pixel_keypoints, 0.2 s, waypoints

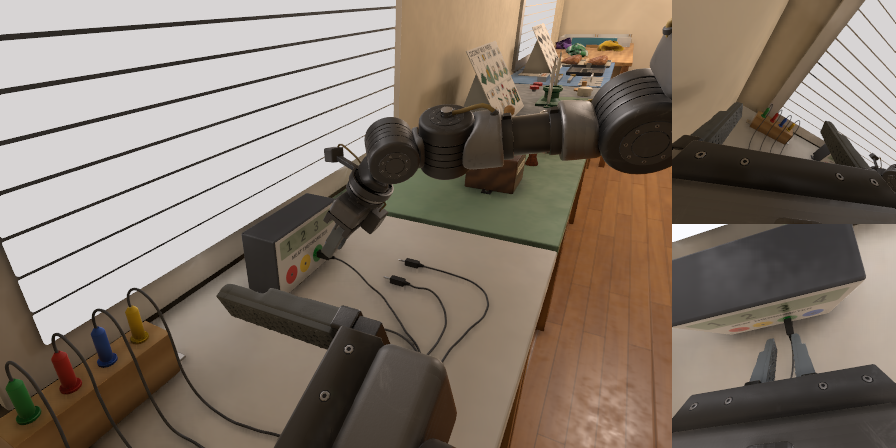R -3 36 768, -39 68 62, 51 -40 76, 22. L -79 87 214, -84 -15 52, 46 -70 54, 110. Camera 439, -4 -89 -45

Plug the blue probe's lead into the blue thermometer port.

R552482382509576387524552401 L566906495
